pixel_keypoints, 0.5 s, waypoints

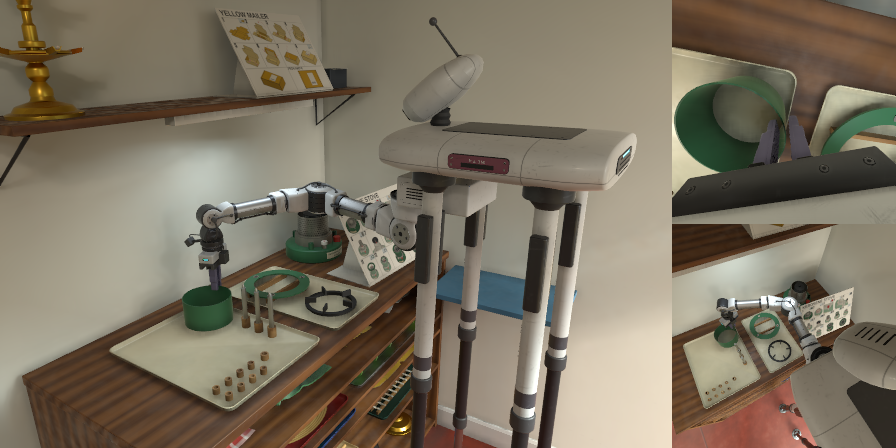R -374 189 1577, 2 95 32, 17 -32 93, 15. Base. Camera 1613, -2 -95 -31

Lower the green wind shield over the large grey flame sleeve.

R377536501379592505381588496 B500500500
